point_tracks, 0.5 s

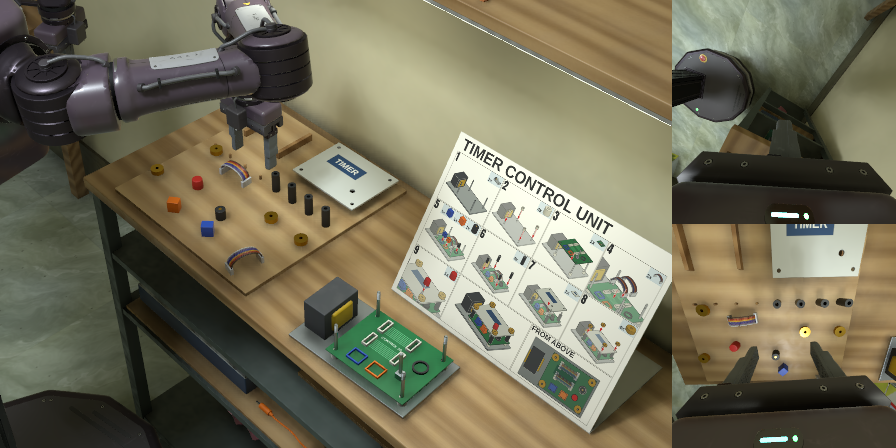R -147 -129 1906, 1 75 66, 74 45 -51, 74. L -525 -301 2100, 1 75 66, 35 -62 70, 0. Base. Camera 1307, 0 -75 -66
0: (249.0, 95.3, 1.826)
1: (234.8, 140.2, 1.930)
2: (271.6, 161.8, 1.882)
10: (57.9, 17.1, 2.020)
11: (71.3, 67.9, 2.107)
12: (66.0, 73.2, 2.093)
base: (0.000, 0.000, 0.000)

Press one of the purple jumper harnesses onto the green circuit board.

0: (227.5, 92.2, 1.919)
1: (214.3, 134.8, 2.023)
2: (250.5, 156.0, 1.973)
10: (57.7, 17.5, 2.022)
11: (71.1, 68.3, 2.108)
12: (65.7, 73.6, 2.094)
